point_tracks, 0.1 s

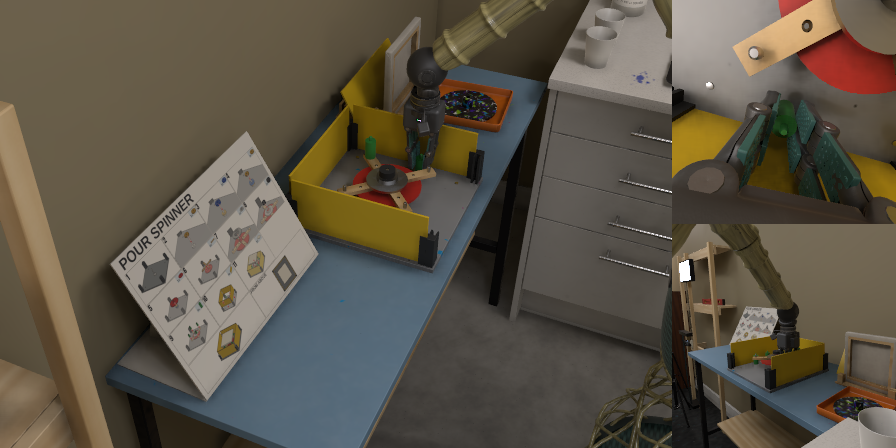R 193 -149 1933, 1 77 64, -92 -25 31, 20. Base. Camera 1173, -1 -77 -64
0: (423.2, 112.0, 1.856)
1: (428.6, 159.0, 1.927)
2: (411.8, 155.0, 1.939)
base: (0.000, 0.000, 0.000)

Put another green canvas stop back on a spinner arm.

0: (423.4, 110.6, 1.853)
1: (424.5, 156.7, 1.927)
2: (416.1, 154.7, 1.933)
